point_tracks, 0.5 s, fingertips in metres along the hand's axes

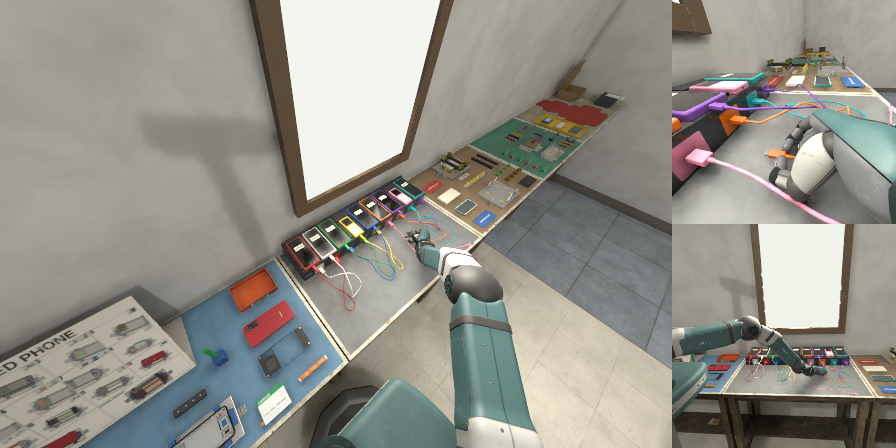R 341 53 1037, -39 1 92, 83 -43 36, 2, tips 19 35 106, 18 60 107, 6 44 66. Base. Head 52 50. Camera 825, 0 -64 -77
0: (428.6, 235.5, 0.927)
1: (406.8, 235.5, 1.033)
2: (410.2, 233.3, 1.041)
3 thumb: (0.019, 0.035, 0.106)
4 index: (0.018, 0.060, 0.107)
5 middle: (0.006, 0.044, 0.066)
base: (0.000, 0.000, 0.000)
head: (0.908, 0.873)

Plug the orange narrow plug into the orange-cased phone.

0: (428.1, 235.6, 0.928)
1: (406.4, 235.5, 1.034)
2: (409.7, 233.4, 1.042)
3 thumb: (0.018, 0.035, 0.106)
5 middle: (0.006, 0.044, 0.071)
